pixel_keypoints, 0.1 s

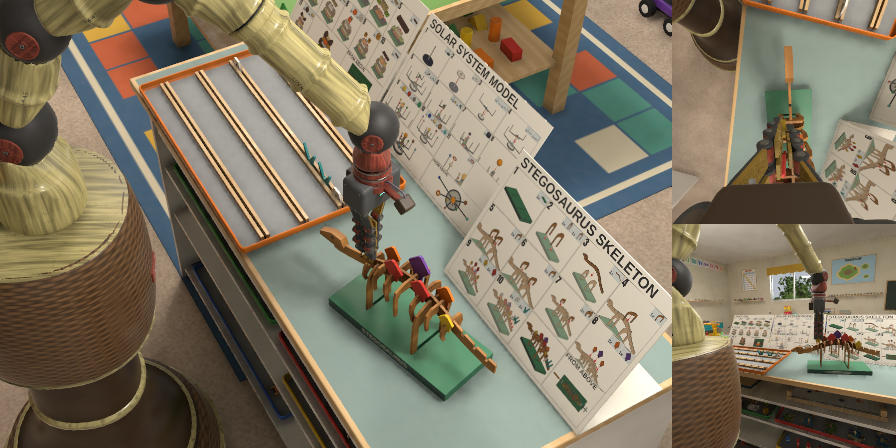R 60 36 1703, 0 68 73, 73 -51 46, 4. Camera 1466, -1 -67 -74

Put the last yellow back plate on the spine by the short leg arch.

R533464503528537503535529502
